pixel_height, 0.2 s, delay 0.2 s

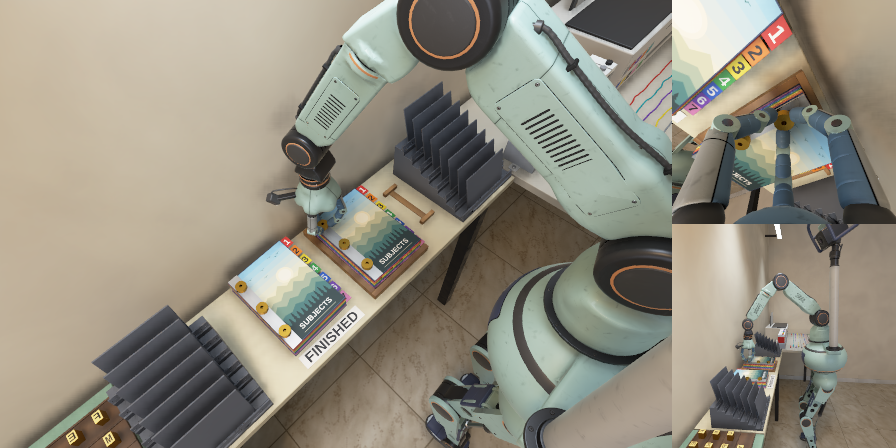R -78 730 509, 0 100 0, 32 0 95, 18, tips 0 -17 146, 15 7 146, -16 7 146. Base. Camera 803, -5 82 57, 100 6 0

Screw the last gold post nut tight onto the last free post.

R321221073501404500507t500496500i503502500m496502501 B500500500
